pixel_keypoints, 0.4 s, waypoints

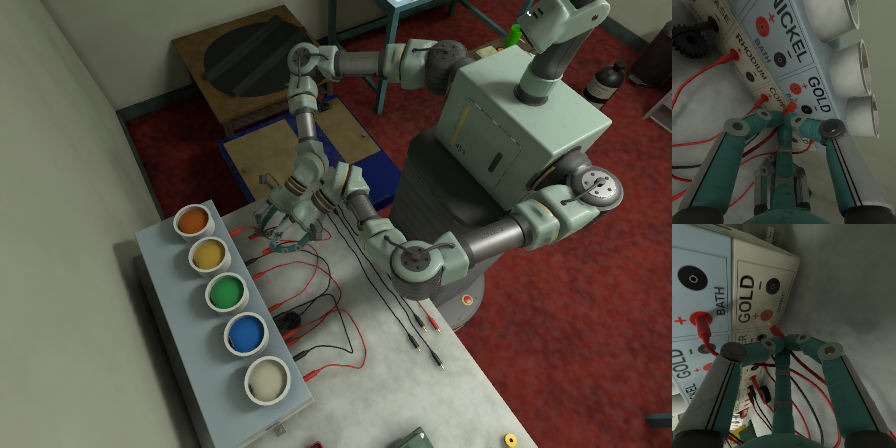R -214 18 1047, -63 75 22, 61 29 74, 2, tips 0 -8 145, 9 3 146, -9 3 146. L -149 51 916, -72 64 25, -45 -16 -88, 2, tips 0 8 146, 9 -4 146, -9 -4 145. Base. Camera 1788, 2 -48 -88

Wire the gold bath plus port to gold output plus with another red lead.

R448469505421515508425517502t500501500i496500498m504500498 L467495515432539518435541510t500499499i495501498m504501498 B500500500
